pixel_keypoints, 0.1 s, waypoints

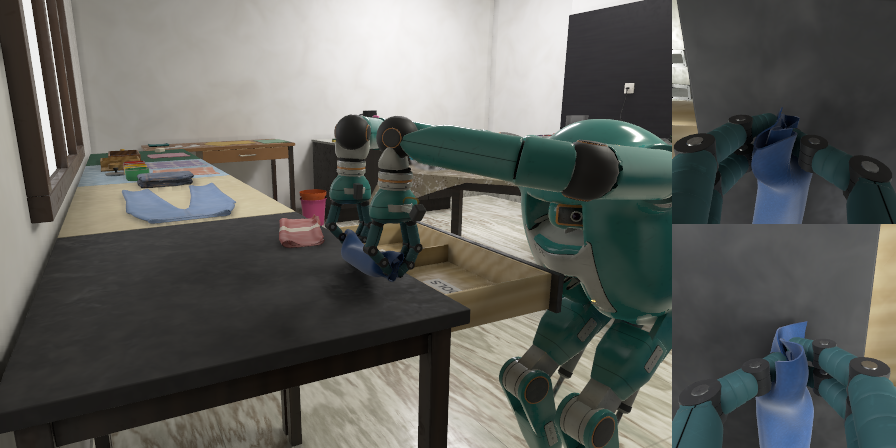R 27 39 1087, -3 97 23, 92 -6 39, 0, tips 0 -6 141, 12 11 145, -12 12 145. L 99 80 910, -2 98 22, -91 7 -40, 2, tips 0 7 141, 12 -13 145, -12 -12 145. Base. Camera 1188, -2 -97 -24

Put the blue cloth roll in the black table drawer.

R513434498507517497516516497t500522487i500479490m500477489 L557455496549553497558552495t500479487i500522490m500521489 B500500500
